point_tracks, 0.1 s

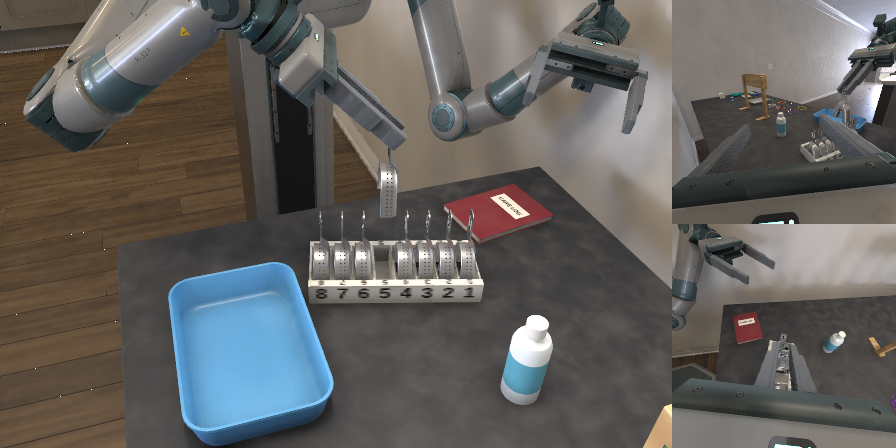R 71 -116 777, 73 54 42, 1 61 -79, 19. L 343 -164 874, -40 65 -65, -91 -32 24, 128. Camera 633, -1 -79 -61
0: (321.5, 69.4, 0.726)
1: (390.3, 123.7, 0.793)
2: (392.8, 138.9, 0.762)
10: (588.8, 66.1, 0.951)
11: (525.6, 93.1, 0.891)
12: (631.3, 122.2, 0.856)

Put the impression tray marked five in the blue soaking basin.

0: (320.0, 68.7, 0.724)
1: (388.4, 128.0, 0.784)
2: (389.9, 135.6, 0.768)
10: (588.8, 66.3, 0.951)
11: (525.7, 93.1, 0.891)
12: (631.4, 122.3, 0.856)
